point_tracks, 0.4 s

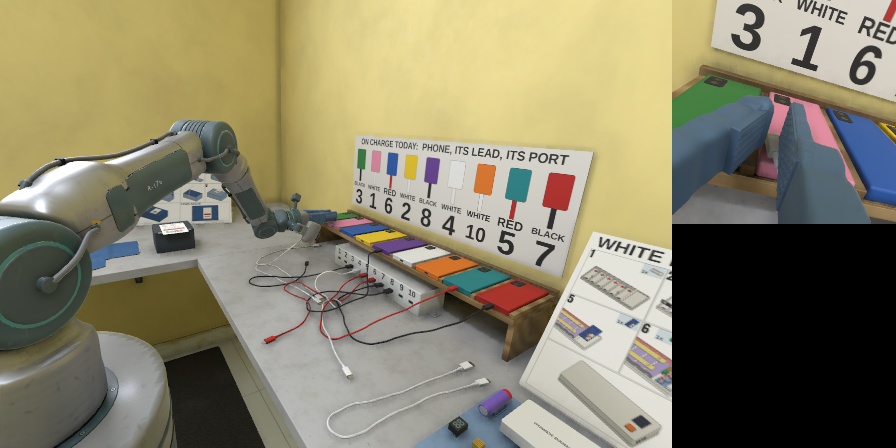R -12 -28 1139, 85 -10 51, 52 26 -81, 10. Base. Camera 426, 4 -96 -28
0: (300.1, 218.1, 1.077)
1: (329.4, 213.9, 1.151)
2: (333.8, 215.9, 1.126)
base: (0.000, 0.000, 0.000)

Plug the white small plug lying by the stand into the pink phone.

0: (300.0, 219.7, 1.078)
1: (329.3, 215.5, 1.152)
2: (333.7, 217.6, 1.127)
